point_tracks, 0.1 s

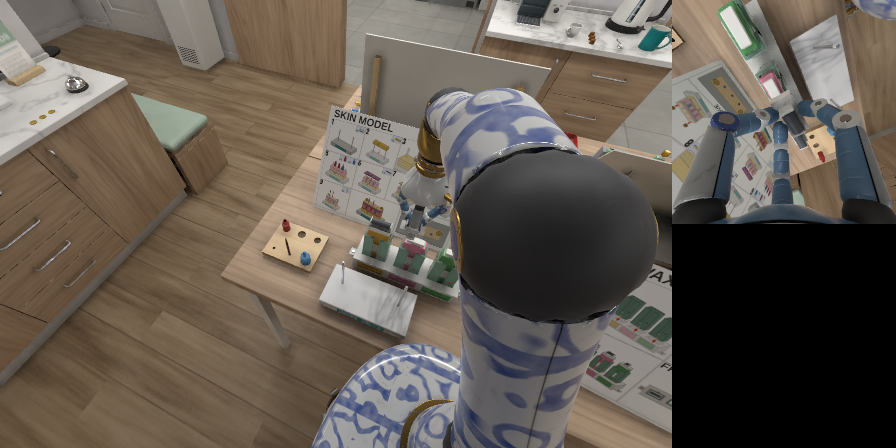R 166 0 636, -2 66 76, -99 11 -12, 18, tips 0 -14 144, 23 13 147, -10 1 142. Base. Camera 733, 0 -58 -81
0: (426.8, 179.8, 0.545)
1: (421.2, 221.8, 0.638)
2: (404.1, 223.8, 0.633)
3: (0.000, -0.014, 0.144)
4: (0.023, 0.013, 0.147)
5: (-0.010, 0.001, 0.142)
base: (0.000, 0.000, 0.000)

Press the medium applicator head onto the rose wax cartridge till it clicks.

0: (435.7, 186.6, 0.558)
1: (426.2, 227.1, 0.650)
2: (416.1, 228.4, 0.648)
3: (0.000, -0.007, 0.140)
4: (0.000, 0.000, 0.135)
5: (-0.001, 0.001, 0.137)
